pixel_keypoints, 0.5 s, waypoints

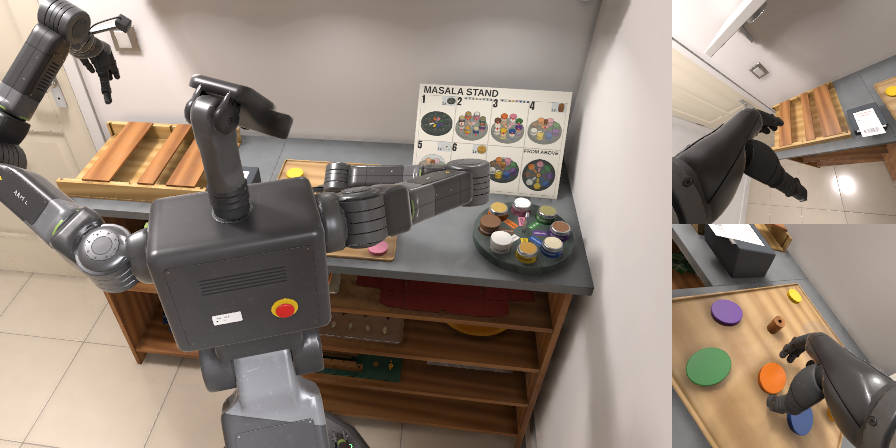R -24 -17 1552, 5 76 64, -26 -61 75, 63, tips 15 8 124, 24 85 126, 6 85 125, -10 41 65, -22 40 59. L -511 -313 1283, 5 75 66, 18 65 -74, 96, tips 15 12 123, 21 -106 124, 4 -106 125, -13 -107 122, -28 -104 102. Base. Camera 1053, -5 -75 -66

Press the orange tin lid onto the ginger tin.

R487447510494511512488487507t500500500i500500500m500500500r500500499l500500499 L258217500 B500500500
